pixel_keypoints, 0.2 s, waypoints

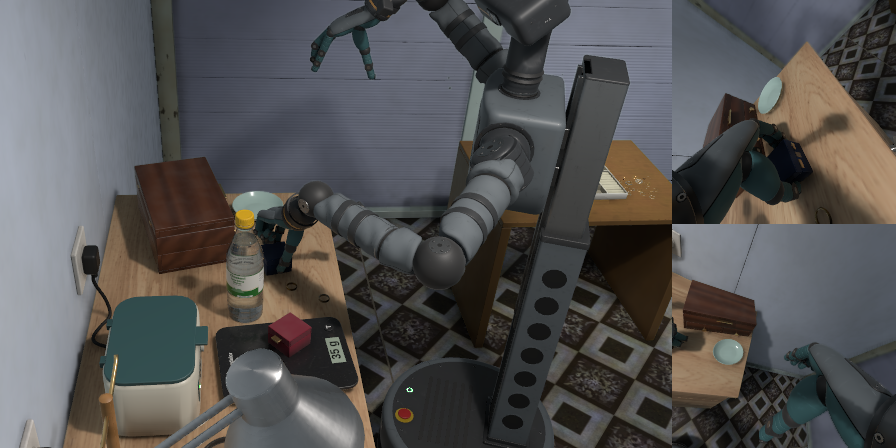R 15 -317 1527, -6 82 57, -97 -18 16, 96, tips 15 -12 123, 21 106 124, 4 106 125, -13 107 122, -28 104 102. L -117 62 1460, -31 83 46, 34 55 -76, 52, tips 15 -12 125, 24 -81 126, 6 -79 125, -10 -40 66, -22 -39 60. Camera 1712, 6 -82 -57

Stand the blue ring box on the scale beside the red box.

R510183500534275500479262500 L457469500444557505436533495t500493499i499506499m500506499r500500498l501500499
